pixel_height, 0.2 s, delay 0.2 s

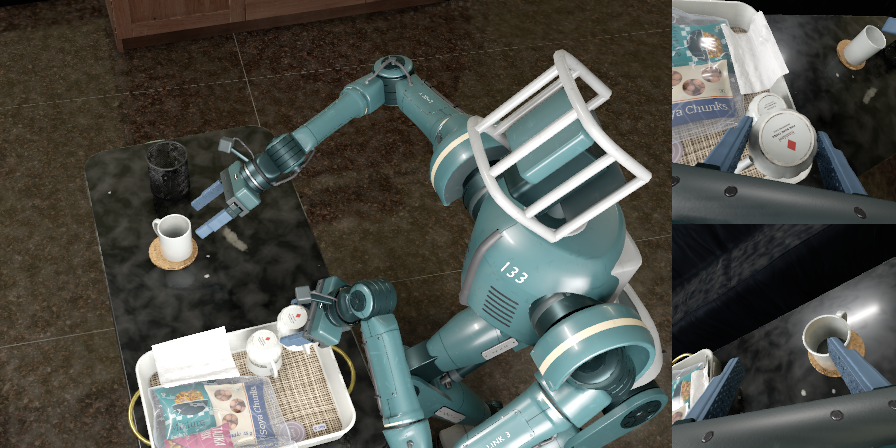R -195 1337 1206, -77 56 -31, -20 26 95, 90. L -8 1341 967, -61 74 29, 23 -18 96, 65. Camera 1483, 4 74 67, 100 -5 0

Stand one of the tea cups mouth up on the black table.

R203221161479496502500 L275309170530486483490
